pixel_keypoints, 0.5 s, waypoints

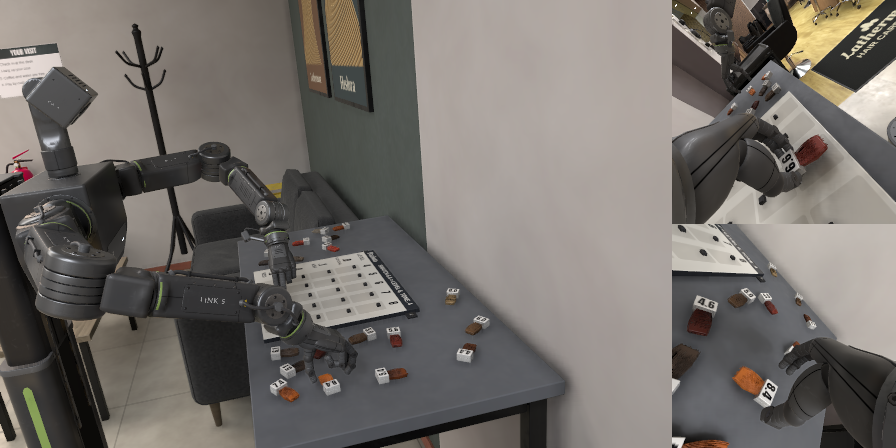R -11 276 998, 11 94 32, 93 -22 30, 52, tips 13 7 105, 20 72 106, 5 72 105, -8 34 55, -18 33 50. L -141 170 1361, 11 94 31, -20 -29 94, 22, tips 13 -20 104, 20 -55 105, 5 -55 105, -9 -35 47, -18 -35 43. Base. Camera 602, -11 -94 -31

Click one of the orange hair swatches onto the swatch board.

R487647508480737509508724505t500507500i500492500m500492500r500500500l500500500 L438536502444597496445604507t503469488i498516494m499514494r500500500l500500500
